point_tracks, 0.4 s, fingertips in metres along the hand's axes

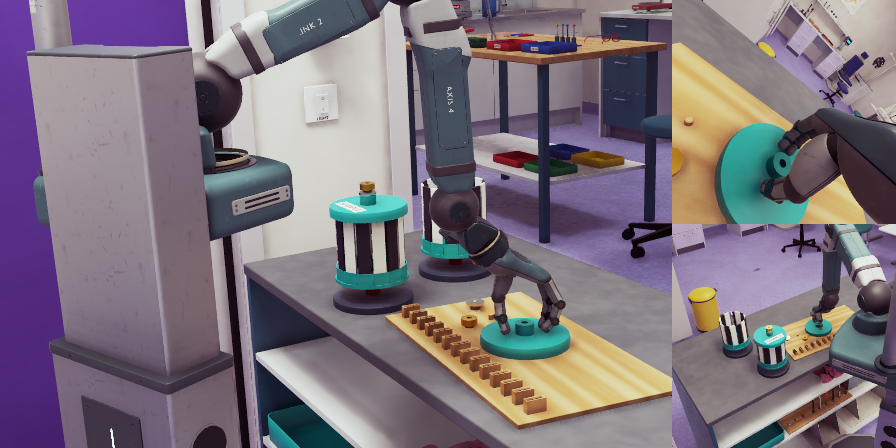R 302 160 1638, 6 97 25, 99 -9 13, 47, tips 15 16 124, 21 78 125, 4 78 125. Base. Camera 628, -6 -97 -25
0: (522.7, 250.9, 1.608)
1: (503.3, 325.1, 1.634)
2: (544.0, 320.6, 1.643)
3 thumb: (0.015, 0.016, 0.124)
4 index: (0.021, 0.078, 0.125)
5 middle: (0.004, 0.078, 0.125)
base: (0.000, 0.000, 0.000)

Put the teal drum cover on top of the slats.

0: (522.8, 251.3, 1.608)
1: (509.0, 324.9, 1.635)
2: (538.7, 321.6, 1.642)
3 thumb: (0.015, 0.028, 0.124)
4 index: (0.021, 0.066, 0.125)
5 middle: (0.004, 0.066, 0.125)
